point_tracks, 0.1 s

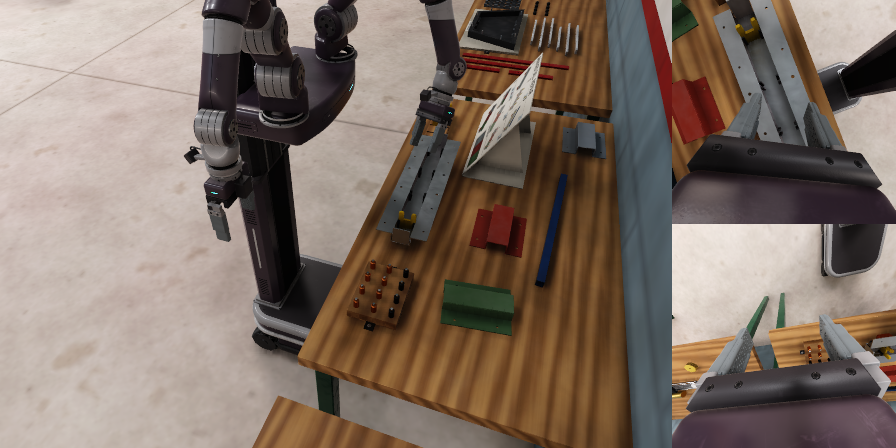R -212 -11 1029, 2 74 68, 36 -64 68, 94. L 254 -229 1408, -30 91 28, -61 -40 68, 60. Base. Camera 1855, -2 -73 -68
0: (225.1, 172.3, 0.948)
1: (221.1, 235.6, 0.990)
2: (248.1, 201.7, 1.068)
10: (437.2, 103.4, 1.375)
11: (412.5, 140.0, 1.436)
12: (433.0, 148.1, 1.381)
base: (0.000, 0.000, 0.000)

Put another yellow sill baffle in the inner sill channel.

0: (225.1, 172.2, 0.948)
1: (221.1, 235.5, 0.990)
2: (248.1, 201.7, 1.068)
10: (440.0, 96.0, 1.400)
11: (416.7, 131.4, 1.472)
12: (434.1, 140.1, 1.413)
